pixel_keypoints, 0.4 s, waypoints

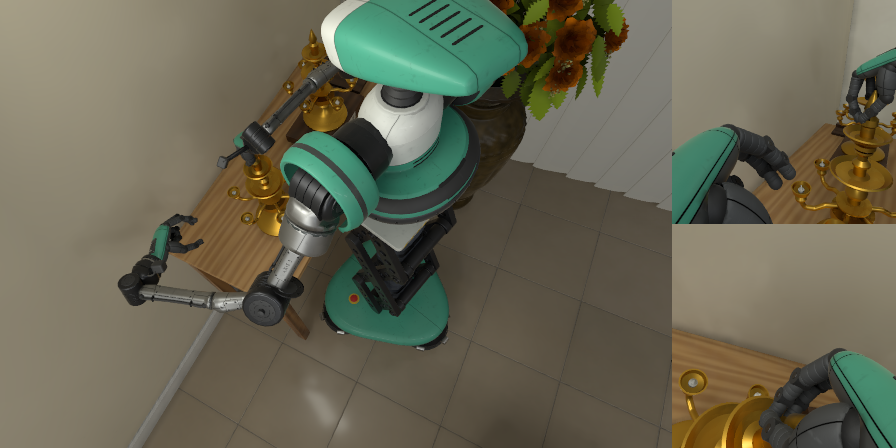R -243 -183 1192, 9 44 89, -61 -69 40, 0, tips 29 47 118, 23 59 124, 6 64 125, -10 43 57, -22 42 51. L -383 21 1113, 62 -16 77, 38 92 -11, 43, tips 15 -17 124, 24 -76 126, 7 -75 126, -10 -40 66, -21 -39 60. Base. Camera 2022, -9 -44 -89

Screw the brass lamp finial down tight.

R406365500425415492411394509t482460506i501518502m500512500r500498509l501497508 L318522499364527498355491499t500500500i500500500r500500500l500500500 B500500500
